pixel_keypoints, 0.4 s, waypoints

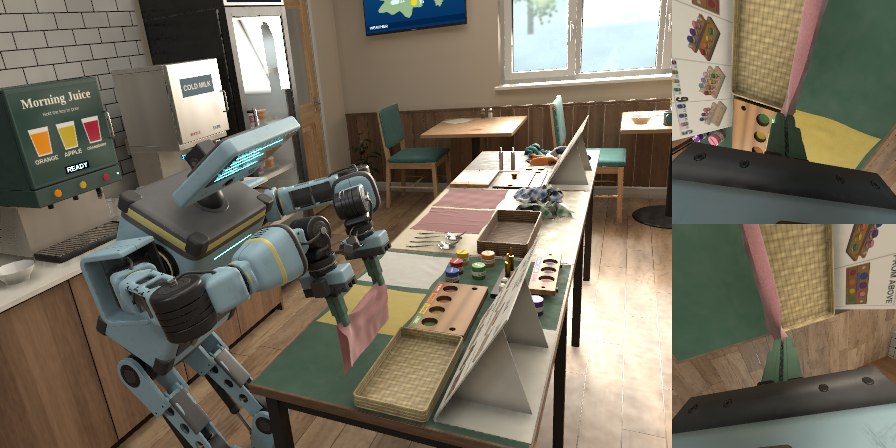R 16 211 1157, 34 92 19, 82 -20 -53, 2. L 106 141 1322, 34 92 20, -82 18 54, 2. Base. Camera 769, -12 -94 -33

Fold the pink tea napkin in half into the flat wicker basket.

R509573478528649474534647477 L545521482561587477566586480
